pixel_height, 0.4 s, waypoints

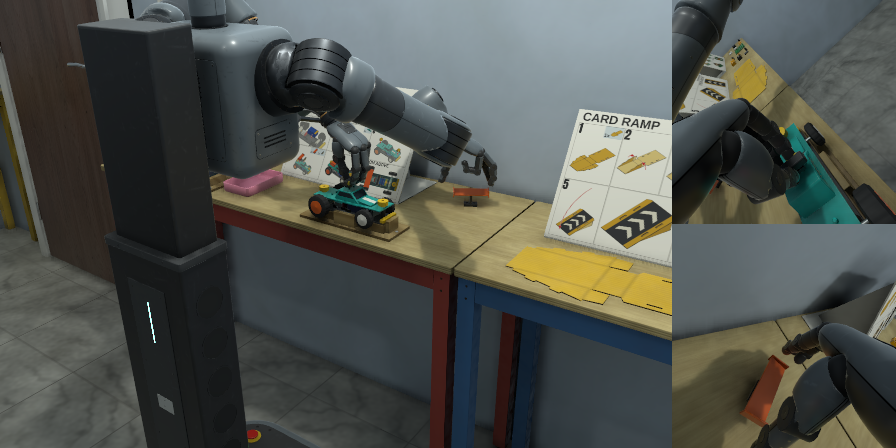R 305 599 1587, -1 100 0, 99 1 -13, 96, tips 17 -13 122, 29 106 123, 6 107 124, -13 40 67. L 16 556 1504, 4 100 -2, -73 5 68, 6, tips 17 -34 123, 24 -57 124, 6 -55 124, -14 -42 57. Base. Camera 673, -2 41 91, 100 4 0

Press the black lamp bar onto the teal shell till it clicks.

R465178074t500500500i500500500m500500500r500500500 L351181107500500500494t504471487i499516493m500515492r500501500 B500500500
